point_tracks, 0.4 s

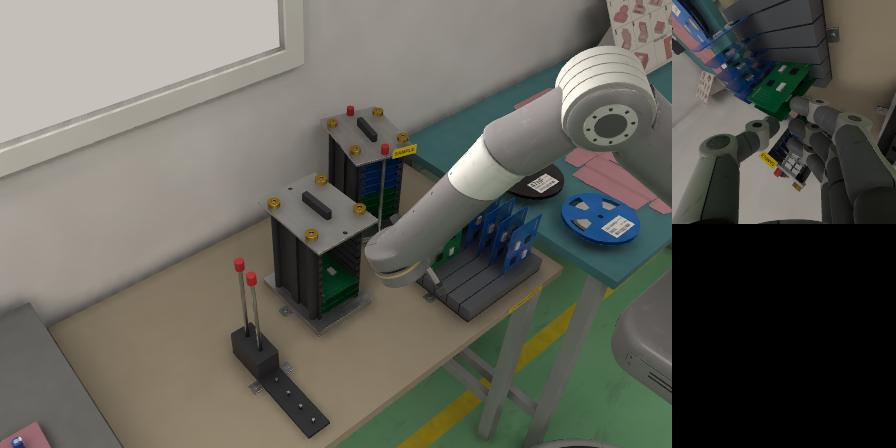R 177 28 1303, 28 -8 96, -82 50 29, 10, tips 0 -18 176, 30 16 178, 0 16 178, -30 16 178. Base. Camera 1826, 1 -75 -66
0: (412.8, 243.7, 1.188)
1: (429.4, 233.3, 1.299)
2: (416.5, 240.8, 1.307)
3: (0.000, -0.018, 0.176)
4: (0.030, 0.016, 0.178)
5: (0.000, 0.016, 0.178)
6: (-0.030, 0.016, 0.178)
base: (0.000, 0.000, 0.000)

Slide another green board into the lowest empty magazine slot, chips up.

0: (425.2, 197.0, 1.213)
1: (446.7, 218.2, 1.312)
2: (431.6, 219.0, 1.324)
6: (-0.030, 0.017, 0.178)
